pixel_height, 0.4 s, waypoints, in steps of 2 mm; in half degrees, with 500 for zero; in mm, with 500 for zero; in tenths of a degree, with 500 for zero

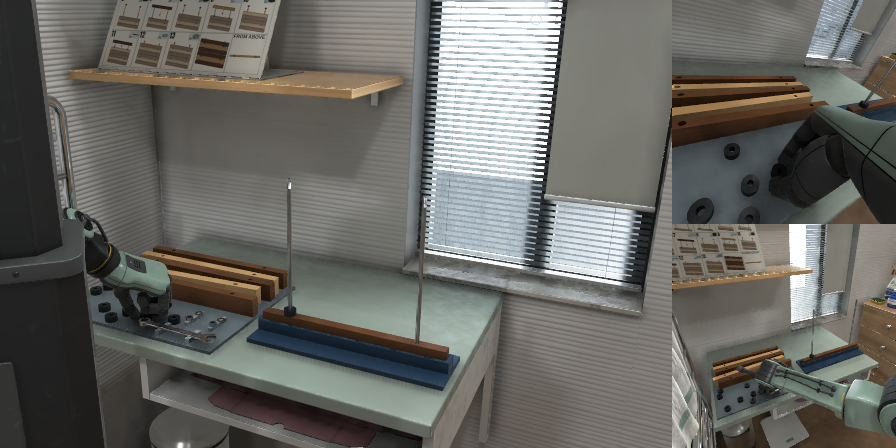R -370 575 1179, -13 93 34, 94 0 35, 9, tips 20 35 149, 21 76 151, 8 52 89, -14 48 79. Base. Camera 1342, 0 31 95, 100 -1 0

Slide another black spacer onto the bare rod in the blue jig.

R145308385500500500491t501509498i501491497m500500495r500500495 B500500500
